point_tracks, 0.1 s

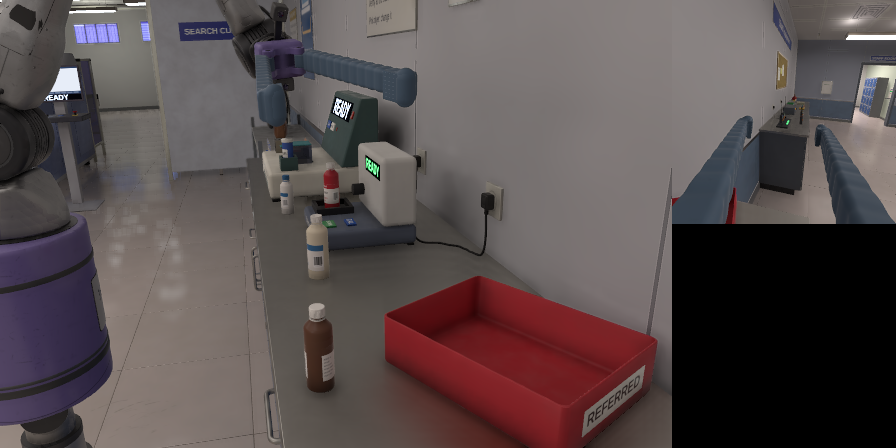R 7 -161 673, 36 41 -84, -93 20 -30, 148. Camera 1399, -4 -95 -30
0: (309.7, 76.6, 0.773)
1: (400.5, 86.2, 0.698)
2: (275.2, 103.2, 0.648)

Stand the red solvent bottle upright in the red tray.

0: (305.9, 71.6, 0.808)
1: (382.9, 84.1, 0.736)
2: (295.6, 95.8, 0.688)
